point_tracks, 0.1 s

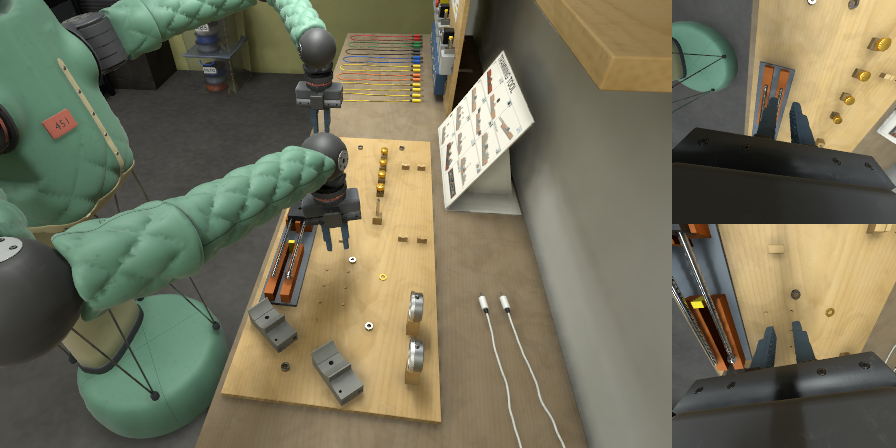R 3 40 886, 12 77 62, 99 -13 -4, 24. L -38 -250 1108, 2 74 67, 99 8 -12, 18. Base. Camera 720, -3 -74 -67
0: (329.0, 195.9, 0.812)
1: (326.2, 243.5, 0.887)
2: (346.7, 240.9, 0.885)
10: (318.3, 84.4, 1.028)
11: (327.7, 128.5, 1.106)
12: (313.5, 127.8, 1.110)
base: (0.000, 0.000, 0.000)

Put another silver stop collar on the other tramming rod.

0: (344.4, 186.1, 0.866)
1: (338.5, 239.6, 0.913)
2: (358.5, 237.4, 0.915)
10: (318.4, 84.4, 1.028)
11: (327.9, 128.5, 1.106)
12: (313.4, 127.8, 1.111)
